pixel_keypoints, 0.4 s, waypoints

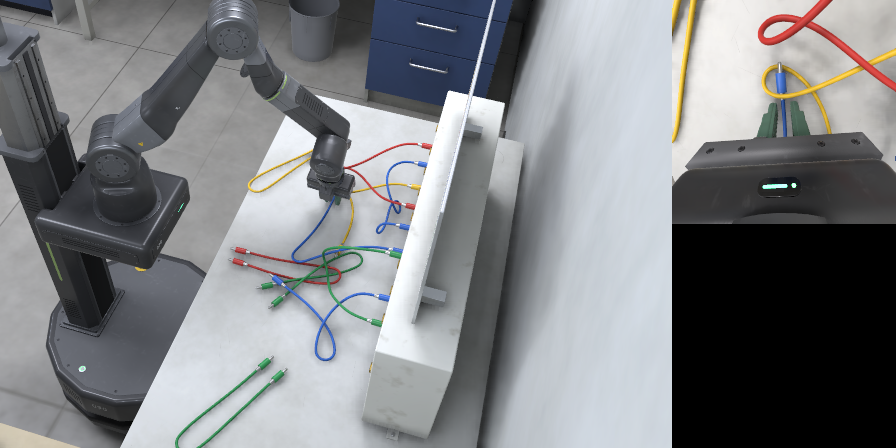R -8 -66 1857, 4 40 92, 94 29 -17, 18. Base. Camera 2190, 6 -65 -76

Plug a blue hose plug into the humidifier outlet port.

R494430501492459500500463502 B500500500
